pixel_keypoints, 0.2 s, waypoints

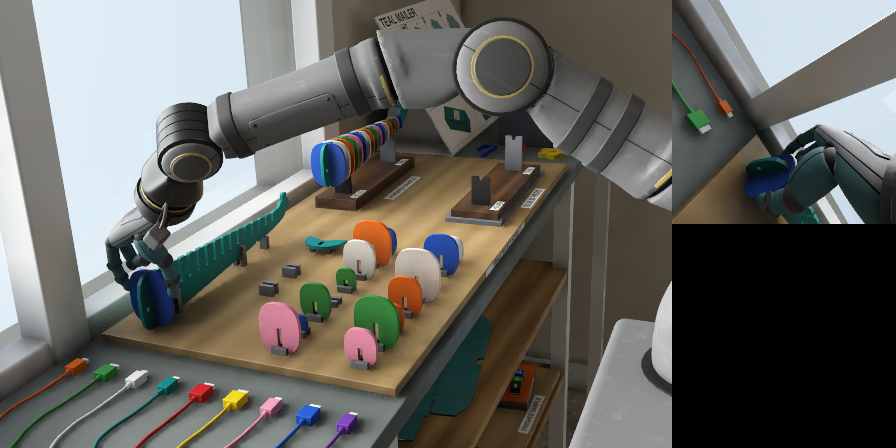R -216 71 1009, 16 83 53, -90 -10 43, 35, tips 13 7 104, 13 72 105, 6 38 53. Base. Camera 457, -6 -94 -34

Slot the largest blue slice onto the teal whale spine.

R269469479315605484287598478t502519498i501481498m500500500 B500500500
